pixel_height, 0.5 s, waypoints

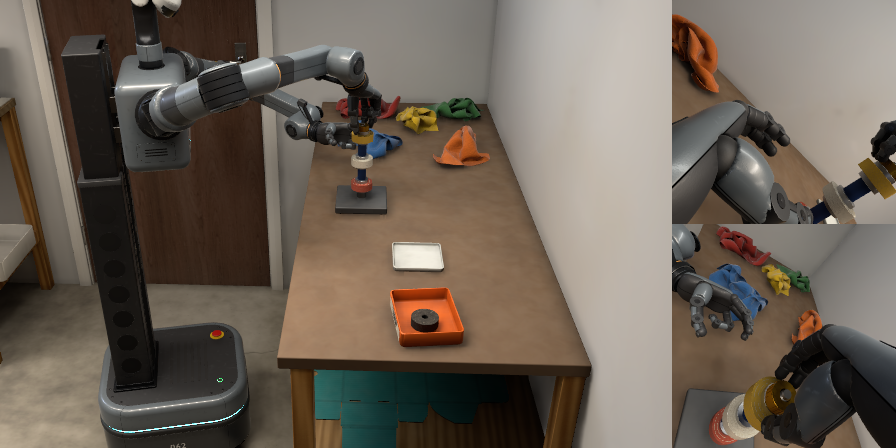R 66 702 1810, 1 100 -1, 51 0 86, 41, tips 17 18 124, 26 75 125, 6 75 124, -13 40 66. L 33 808 1960, 25 0 -97, -97 0 -25, 68, tips 16 -4 123, 27 -89 125, 6 -89 124, -13 -41 66. Camera 934, 0 48 88, 100 0 0

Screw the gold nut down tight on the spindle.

R362124233499390500501t500499500i500500500m500499500r500500500 L347140126500500500499t500499500i500500500m500499500r500500500
